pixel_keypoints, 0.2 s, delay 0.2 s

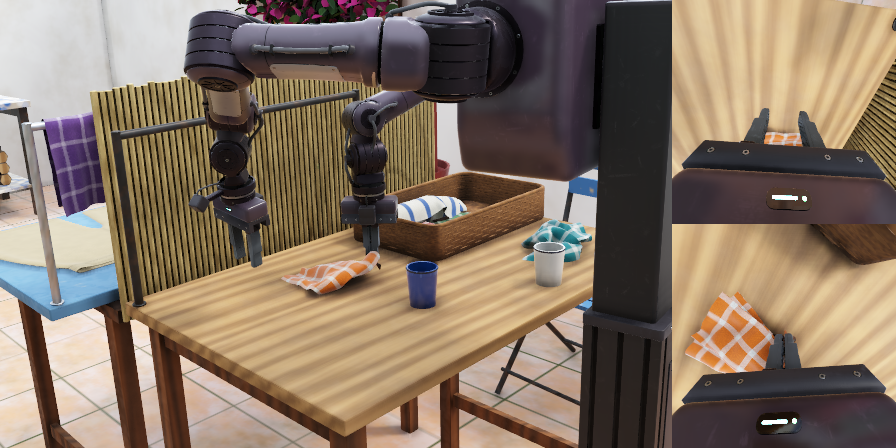R 75 62 1597, 6 95 30, 98 0 -20, 2. L -165 59 1435, 9 89 44, -68 -27 69, 42. Camera 583, -5 -95 -29

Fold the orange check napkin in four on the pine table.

R532437494529520494542520494 L402459500
